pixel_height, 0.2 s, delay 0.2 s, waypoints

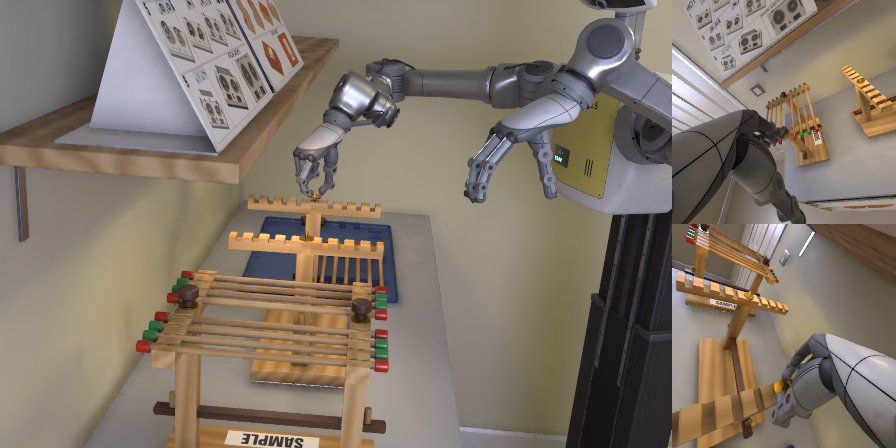R -13 459 1596, 0 100 0, -72 0 -69, 9, tips 17 33 122, 19 69 124, 7 48 68, -11 46 60. L 276 295 1111, 0 100 0, 96 0 28, 104, tips 9 10 133, 25 -112 135, 6 -113 135, -11 -113 131. Base. Camera 755, 2 31 95, 100 -6 0

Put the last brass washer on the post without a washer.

R315196290500500500491t498508497i501492497m500500500r500499501 L510189460500500500500 B500500500
